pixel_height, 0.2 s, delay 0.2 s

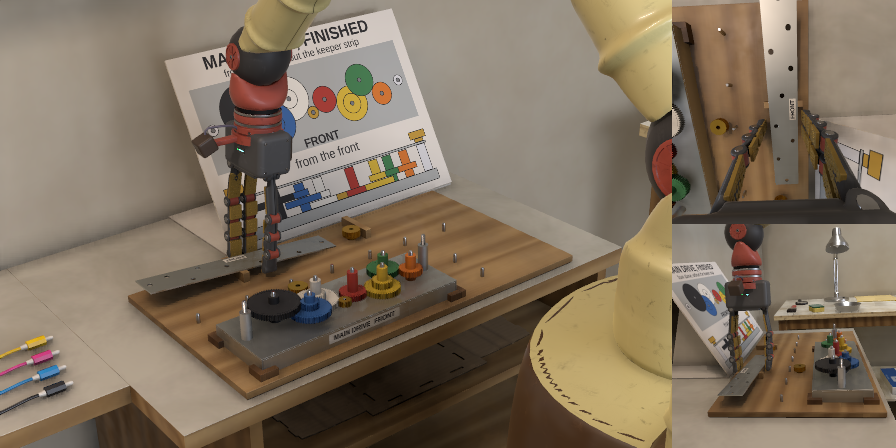R -136 694 1392, -8 100 -5, -59 0 81, 56. Camera 732, -1 43 90, 100 3 0

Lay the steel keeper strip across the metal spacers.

R255249038500500500477
